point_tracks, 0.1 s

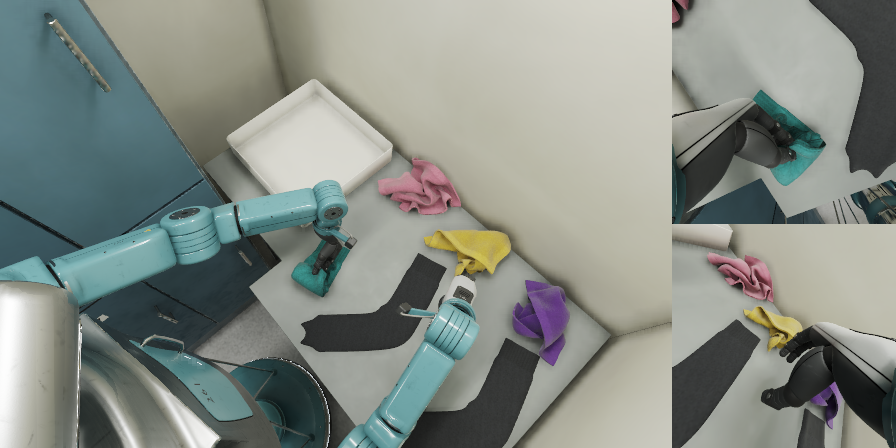R 249 172 832, 7 43 90, 57 -76 31, 60, tips 15 9 124, 21 84 125, 4 84 125. L -41 113 944, -43 85 31, -42 12 -90, 2, tips 13 -37 125, 22 -49 125, 5 -58 123. Base. Camera 1744, -7 -43 -90
0: (461.5, 286.4, 0.724)
1: (440.1, 316.8, 0.819)
2: (457.5, 286.9, 0.844)
3: (0.015, 0.009, 0.124)
4: (0.021, 0.084, 0.125)
5: (0.004, 0.084, 0.125)
10: (339.3, 227.7, 0.907)
11: (316.2, 269.4, 0.935)
12: (320.3, 267.4, 0.954)
13: (0.013, -0.037, 0.125)
14: (0.022, -0.049, 0.125)
15: (0.005, -0.058, 0.123)
base: (0.000, 0.000, 0.000)

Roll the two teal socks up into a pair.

0: (461.4, 286.4, 0.724)
1: (440.0, 316.8, 0.820)
2: (457.4, 287.0, 0.845)
3: (0.015, 0.010, 0.124)
5: (0.004, 0.085, 0.125)
10: (339.2, 228.0, 0.907)
11: (316.4, 269.6, 0.936)
12: (320.1, 267.8, 0.954)
13: (0.019, -0.068, 0.111)
14: (0.018, -0.028, 0.115)
15: (0.004, -0.056, 0.122)
